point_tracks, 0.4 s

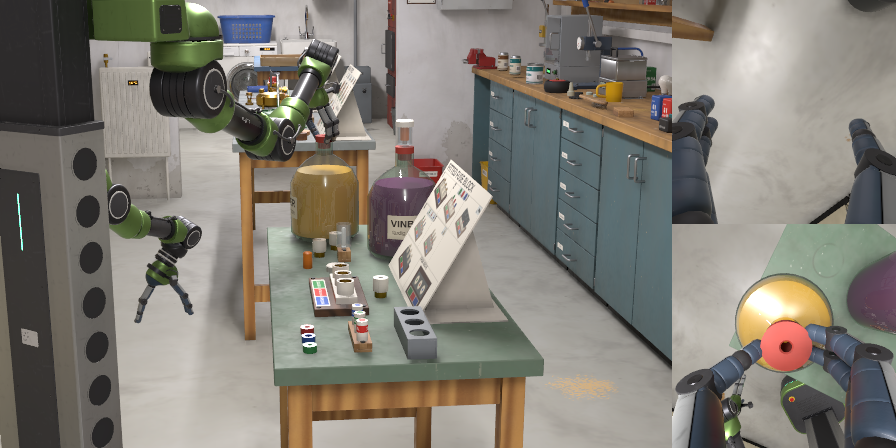R -35 -237 2661, 21 91 35, 63 15 -76, 36, tips 0 -26 143, 12 28 146, -12 27 146. L -481 249 2744, 1 97 24, -87 12 -48, 126, tips 0 75 145, 12 -74 147, -12 -74 147. Base. Camera 1415, -1 -97 -24
0: (312.4, 93.0, 2.619)
1: (315.7, 134.6, 2.682)
2: (328.4, 136.4, 2.639)
3: (0.000, -0.026, 0.143)
4: (0.012, 0.028, 0.146)
5: (-0.012, 0.027, 0.146)
10: (160.8, 271.1, 2.716)
11: (137.7, 316.8, 2.709)
12: (187.5, 307.9, 2.779)
13: (0.000, 0.075, 0.145)
14: (0.012, -0.074, 0.147)
15: (-0.012, -0.074, 0.147)
base: (0.000, 0.000, 0.000)

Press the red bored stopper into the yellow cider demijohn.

0: (312.5, 98.6, 2.623)
1: (317.2, 140.5, 2.680)
2: (326.7, 141.7, 2.648)
3: (0.000, 0.006, 0.129)
4: (0.012, 0.000, 0.136)
5: (-0.012, -0.001, 0.135)
10: (161.1, 271.2, 2.716)
11: (138.0, 316.8, 2.709)
12: (187.7, 308.1, 2.780)
